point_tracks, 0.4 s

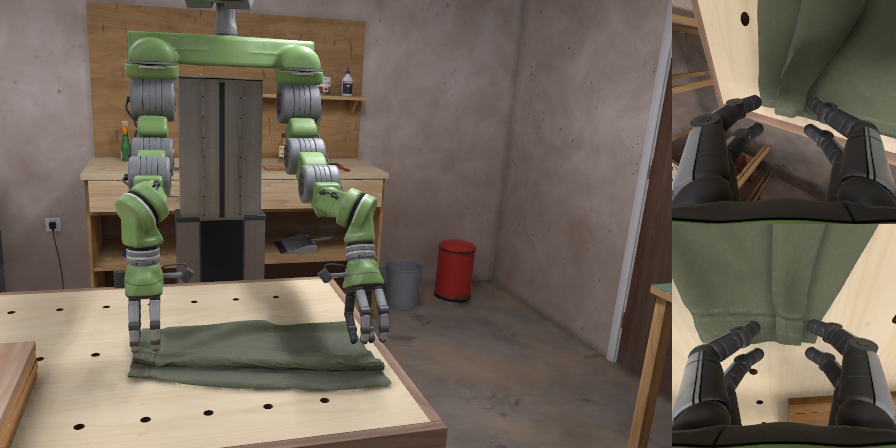R -364 218 1152, -3 98 20, 27 21 -94, 51, tips 18 -33 146, 18 33 147, -18 34 146, -18 -34 146. L 62 220 1181, 8 98 -18, -26 20 95, 50, tips 18 33 146, 18 -33 147, -18 -33 147, -18 34 147. Base. Camera 1478, 5 -97 -25
0: (143.0, 276.4, 1.128)
1: (145.3, 329.7, 1.186)
2: (144.5, 343.8, 1.119)
3: (0.018, -0.033, 0.146)
4: (0.018, 0.033, 0.147)
5: (-0.018, 0.034, 0.146)
6: (-0.018, -0.034, 0.146)
10: (361.4, 274.1, 1.202)
11: (361.1, 335.3, 1.214)
12: (372.3, 334.6, 1.147)
13: (0.018, 0.033, 0.146)
14: (0.018, -0.033, 0.147)
15: (-0.018, -0.033, 0.147)
16: (-0.018, 0.034, 0.147)
base: (0.000, 0.000, 0.000)

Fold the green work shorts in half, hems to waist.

0: (143.1, 275.9, 1.129)
1: (145.4, 329.1, 1.187)
2: (144.6, 343.2, 1.121)
3: (0.018, -0.034, 0.147)
6: (-0.018, -0.033, 0.146)
10: (361.4, 273.6, 1.203)
11: (361.2, 334.7, 1.215)
12: (372.4, 334.0, 1.148)
13: (0.018, 0.034, 0.146)
15: (-0.018, -0.034, 0.147)
